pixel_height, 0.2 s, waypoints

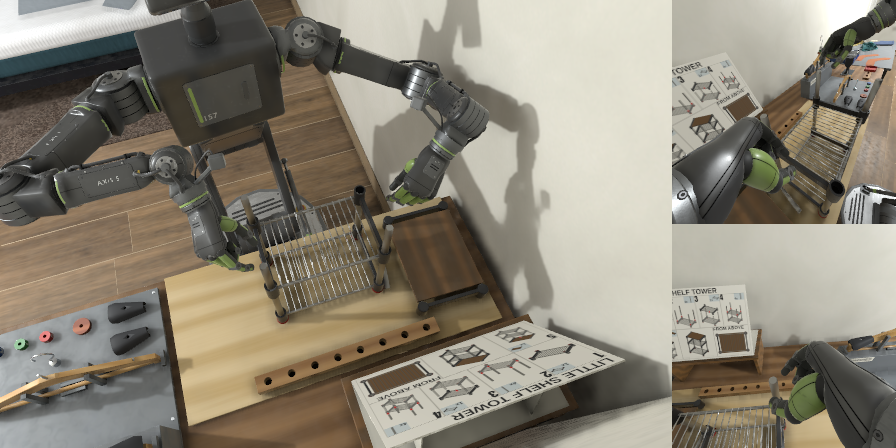R -176 821 376, 62 79 -3, -5 0 -100, 22, tips 15 21 124, 15 73 125, 6 44 74, -10 41 66, -22 39 60. L 118 864 545, -49 86 10, 29 5 96, 6, tips 15 -32 124, 16 -61 125, 6 -43 73, -10 -41 65, -21 -39 59. Base. Camera 1208, -1 88 47, 100 1 0

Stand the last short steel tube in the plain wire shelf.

R249253387500500500499t500500500i500500500m500500500r500500500l501500499 L399198319491509490507t500505500i500495500m500500500r500500501l500500500 B500500500
